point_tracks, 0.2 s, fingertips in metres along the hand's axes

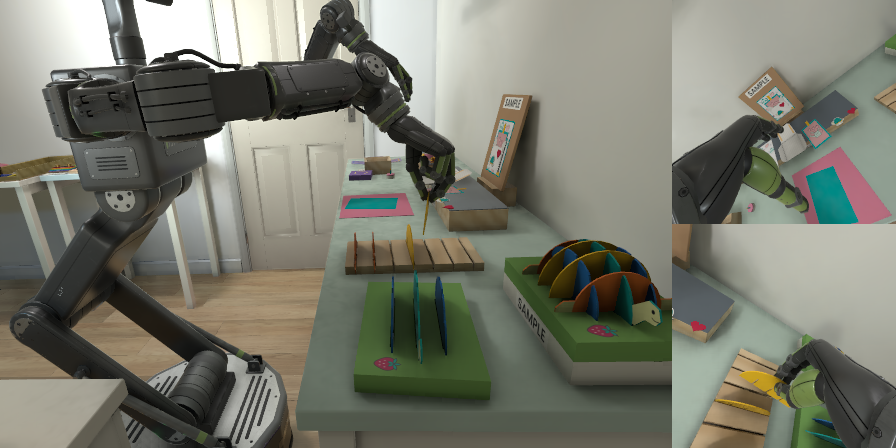R 163 -54 682, 7 94 33, 97 1 -24, 0, tips 15 40 124, 23 53 125, 6 52 125, -9 40 58, -21 40 52. L 118 -313 964, 6 94 33, -100 4 8, 96, tips 15 12 123, 21 -106 124, 4 -106 125, -13 -107 122, -28 -104 102. Camera 312, -7 -94 -33
0: (428.6, 122.1, 0.643)
1: (422.1, 192.3, 0.684)
2: (433.8, 192.2, 0.679)
3 thumb: (0.015, 0.040, 0.124)
4 index: (0.023, 0.053, 0.125)
5 middle: (0.006, 0.052, 0.125)
6 ring: (-0.009, 0.040, 0.058)
7 little: (-0.021, 0.040, 0.052)
10: (381.4, 44.3, 0.925)
11: (359.2, 98.6, 0.969)
12: (406.1, 95.5, 0.959)
13 thumb: (0.015, 0.012, 0.123)
14 index: (0.021, -0.106, 0.124)
15 middle: (0.004, -0.106, 0.125)
16 ring: (-0.013, -0.107, 0.122)
17 little: (-0.028, -0.104, 0.102)

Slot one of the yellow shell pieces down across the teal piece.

0: (427.9, 109.1, 0.621)
1: (421.8, 182.3, 0.663)
2: (433.7, 182.5, 0.655)
3 thumb: (0.017, 0.054, 0.119)
4 index: (0.022, 0.046, 0.123)
5 middle: (0.005, 0.045, 0.122)
6 ring: (-0.010, 0.041, 0.057)
10: (381.5, 44.3, 0.925)
11: (359.3, 98.6, 0.969)
12: (406.3, 95.6, 0.959)
